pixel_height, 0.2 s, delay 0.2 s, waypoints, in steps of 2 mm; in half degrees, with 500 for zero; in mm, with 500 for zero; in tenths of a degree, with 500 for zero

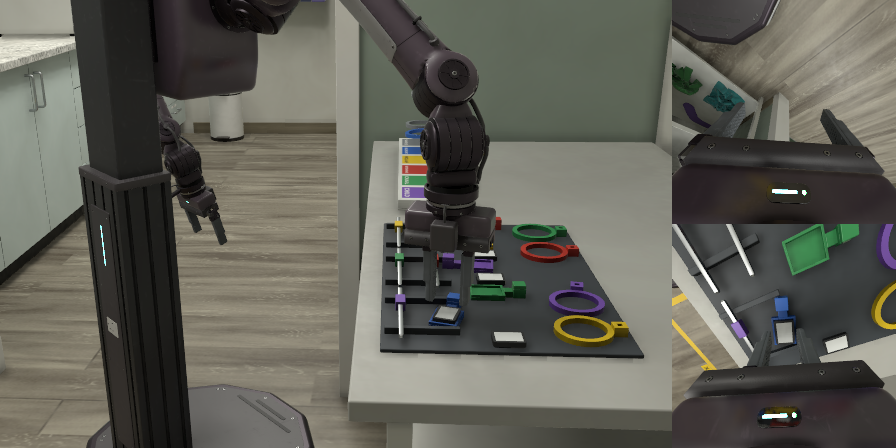R 146 436 963, 1 100 2, 94 0 -35, 35. L -328 667 1852, 22 96 19, -65 0 76, 110. Base. Camera 1305, 0 33 94, 100 1 0

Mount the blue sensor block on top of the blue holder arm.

R451284437526500490500 L208232319 B500500500
